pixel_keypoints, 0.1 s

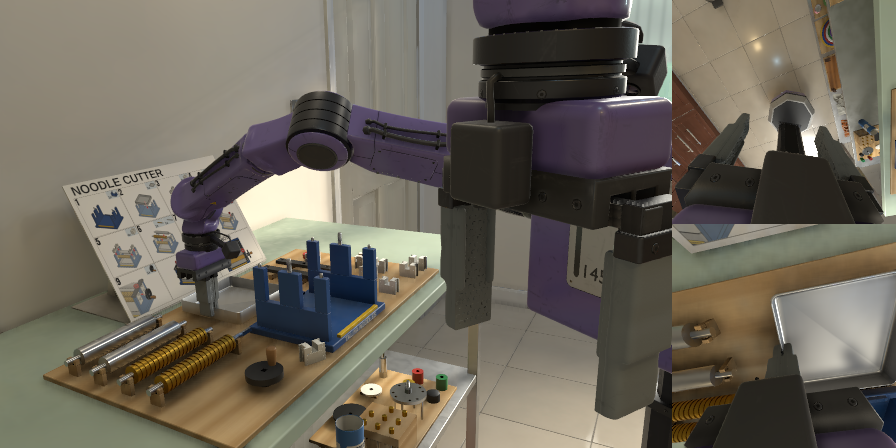R -242 161 1074, 5 97 25, 51 -24 83, 2. L 104 60 294, 4 96 26, -46 -21 86, 94. Base. Camera 456, -4 -96 -26

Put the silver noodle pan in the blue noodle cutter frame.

R367507491369601494376597489 L710320500 B500500500
